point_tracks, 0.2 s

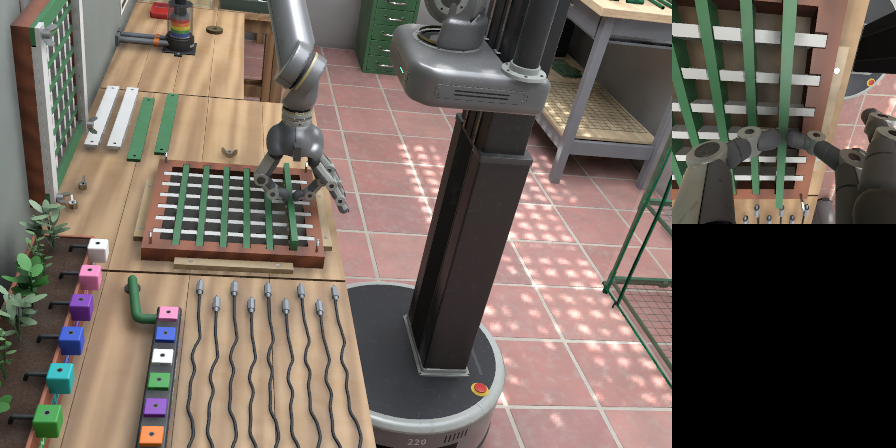R -93 -53 1489, -10 84 54, 99 2 14, 5, tips 0 -16 158, 30 106 170, 0 12 160, -30 106 171. Base. Camera 1600, 13 -83 -54
0: (293.9, 145.3, 1.425)
1: (284.2, 197.2, 1.488)
2: (296.1, 197.5, 1.491)
3: (0.000, -0.016, 0.158)
4: (0.030, 0.106, 0.170)
5: (0.000, 0.012, 0.160)
6: (-0.030, 0.106, 0.171)
base: (0.000, 0.000, 0.000)

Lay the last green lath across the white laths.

0: (293.5, 147.5, 1.427)
1: (285.0, 199.2, 1.490)
2: (294.6, 199.5, 1.493)
3: (0.000, -0.013, 0.157)
4: (0.030, 0.107, 0.170)
5: (0.000, 0.008, 0.158)
